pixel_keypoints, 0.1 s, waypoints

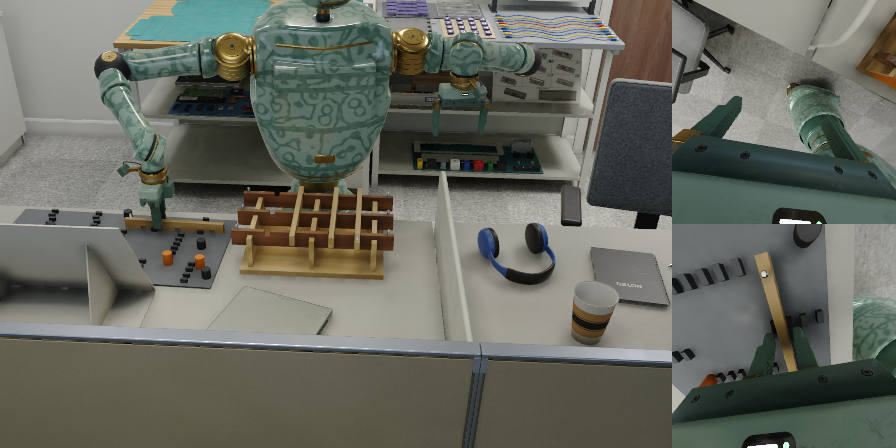R -453 -8 1870, -1 85 53, 9 -53 84, 26. L 316 -244 1884, -1 85 52, -99 6 -12, 110. Base. Camera 1007, 1 -85 -52

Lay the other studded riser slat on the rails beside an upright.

R319433500323497506326491494 L625293500 B500500500
